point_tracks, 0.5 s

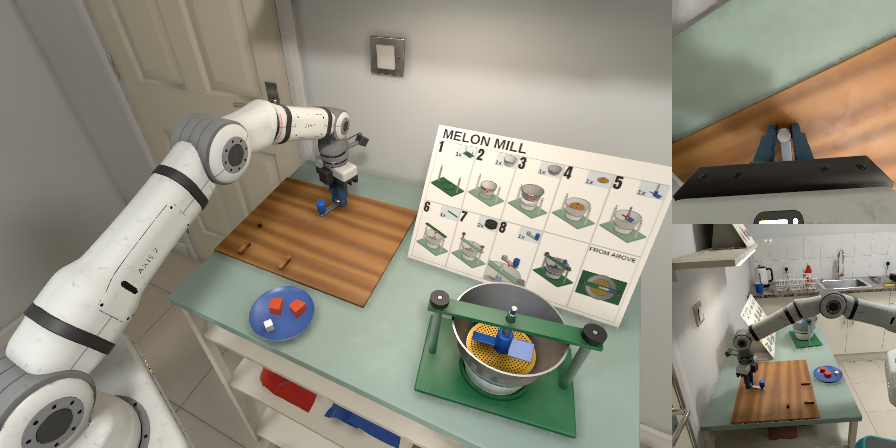R 9 -66 1082, 9 74 66, 66 46 -60, 21. Base. Camera 693, -8 -74 -66
0: (334.3, 160.4, 1.002)
1: (333.4, 195.2, 1.094)
2: (343.5, 201.7, 1.069)
base: (0.000, 0.000, 0.000)

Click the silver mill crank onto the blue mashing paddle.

0: (342.5, 150.0, 0.932)
1: (343.4, 189.7, 1.018)
2: (349.1, 193.1, 1.005)
